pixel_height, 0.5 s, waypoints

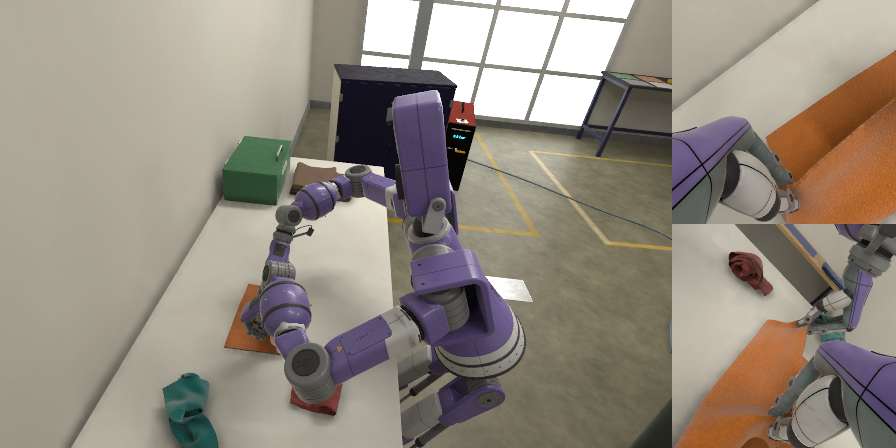R -115 916 1038, -18 98 -2, -8 -4 -100, 0, tips 16 38 125, 22 52 126, 2 48 125, -12 46 122. L -120 916 838, 31 95 -2, 95 -31 -4, 0, tips 16 -41 125, 22 -53 126, 3 -46 125, -13 -47 121. Base. Camera 991, 5 54 84, 100 -9 0

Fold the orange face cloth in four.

R272282075500500499500t504538480i495474487m503490494r500501500 L261328075501500498500t503463479i497525488m503509494r500500500 B500500500
